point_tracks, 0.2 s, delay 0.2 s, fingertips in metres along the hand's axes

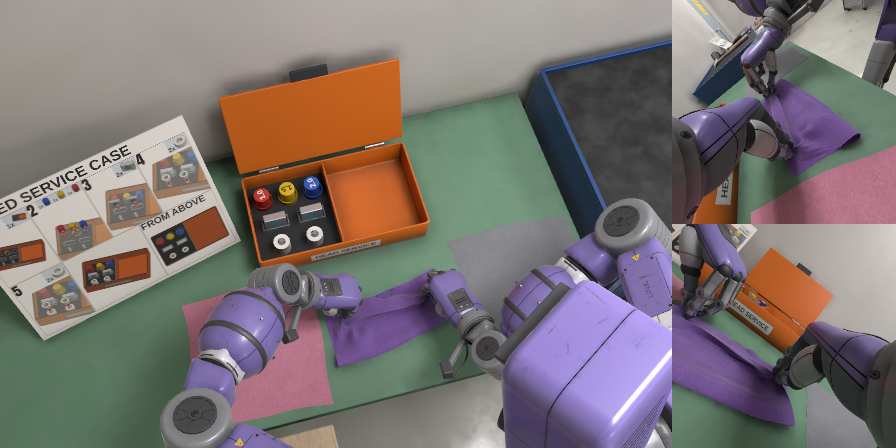R 181 126 1336, -16 -1 99, -38 -92 -7, 0, tips 14 39 125, 24 47 125, 6 48 126, -10 43 56. L 12 168 1328, 4 41 91, -97 24 -6, 0, tips 15 -40 126, 21 -52 126, 3 -49 127, -13 -47 122. Base. Camera 1300, -3 -41 -91
0: (450.2, 295.6, 1.218)
1: (431.6, 293.3, 1.337)
2: (427.8, 283.8, 1.336)
3 thumb: (0.014, 0.039, 0.125)
4 index: (0.024, 0.047, 0.125)
5 middle: (0.006, 0.048, 0.126)
6 ring: (-0.010, 0.043, 0.056)
10: (339.2, 291.2, 1.218)
11: (336.4, 312.4, 1.327)
12: (346.6, 309.8, 1.328)
13 thumb: (0.015, -0.040, 0.126)
14 index: (0.021, -0.052, 0.126)
15 middle: (0.003, -0.049, 0.127)
16 ring: (-0.013, -0.047, 0.122)
base: (0.000, 0.000, 0.000)

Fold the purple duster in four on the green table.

0: (447.3, 289.2, 1.214)
1: (433.1, 296.7, 1.331)
2: (428.8, 287.0, 1.333)
3 thumb: (0.017, 0.055, 0.119)
4 index: (0.021, 0.040, 0.122)
5 middle: (0.005, 0.040, 0.122)
6 ring: (-0.010, 0.042, 0.056)
10: (339.1, 291.1, 1.218)
11: (336.3, 312.3, 1.327)
12: (346.4, 309.7, 1.328)
13 thumb: (0.017, -0.061, 0.119)
14 index: (0.020, -0.040, 0.122)
15 middle: (0.004, -0.042, 0.123)
